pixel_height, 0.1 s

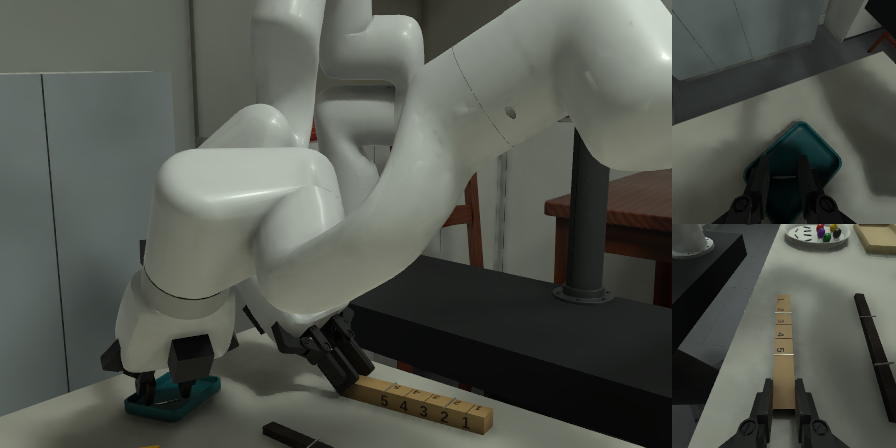R 5 308 751, 60 69 -41, -56 0 -83, 21. L -171 306 713, -27 80 54, 90 0 44, 30. Camera 340, 0 21 98, 100 1 0

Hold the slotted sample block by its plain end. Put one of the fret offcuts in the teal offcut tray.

R343362032500500500479 L167377033500500500510
